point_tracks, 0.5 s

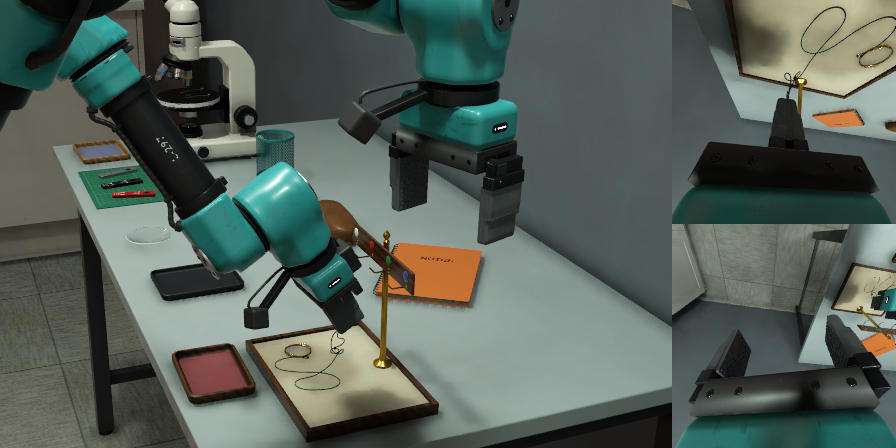R 103 -13 902, -1 93 37, -66 -28 70, 94. L 13 118 1281, 42 74 52, -45 -33 83, 0. Camera 698, 1 -93 -37
0: (458.1, 76.6, 0.858)
1: (499.7, 226.8, 0.862)
2: (405.3, 191.9, 0.941)
10: (303.9, 247.0, 1.218)
11: (341.8, 312.7, 1.289)
12: (349.0, 319.1, 1.273)

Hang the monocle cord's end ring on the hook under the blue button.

0: (458.1, 76.6, 0.858)
1: (499.8, 226.9, 0.862)
2: (405.4, 192.0, 0.942)
10: (301.8, 206.2, 1.163)
11: (355.4, 268.1, 1.233)
12: (362.3, 274.3, 1.216)
